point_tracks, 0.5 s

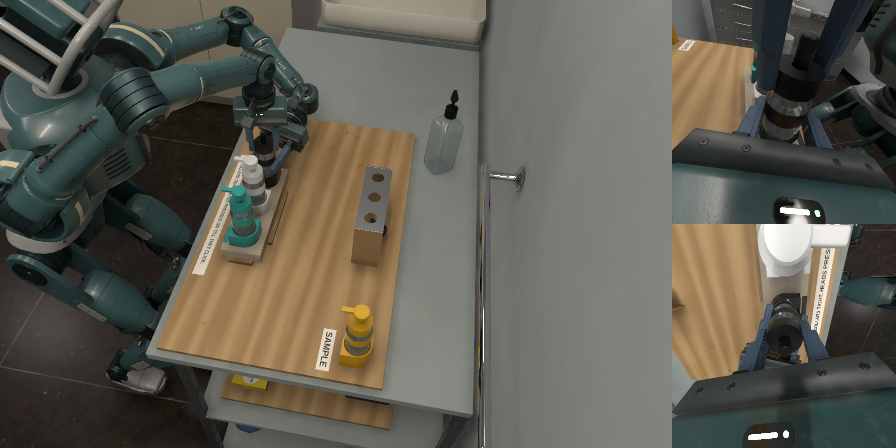R -164 -180 1234, -3 63 77, -100 2 -6, 44. L -169 -143 1277, -46 81 -37, -89 -38 27, 48. Base. Camera 1004, 3 -63 -78
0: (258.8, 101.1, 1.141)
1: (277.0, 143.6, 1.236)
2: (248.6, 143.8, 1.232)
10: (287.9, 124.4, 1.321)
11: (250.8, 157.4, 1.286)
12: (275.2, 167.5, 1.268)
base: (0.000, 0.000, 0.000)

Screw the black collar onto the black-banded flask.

0: (258.9, 100.8, 1.141)
1: (275.1, 143.3, 1.235)
2: (251.2, 143.3, 1.233)
10: (287.3, 123.8, 1.322)
11: (252.6, 158.1, 1.285)
12: (274.2, 166.4, 1.270)
base: (0.000, 0.000, -0.001)
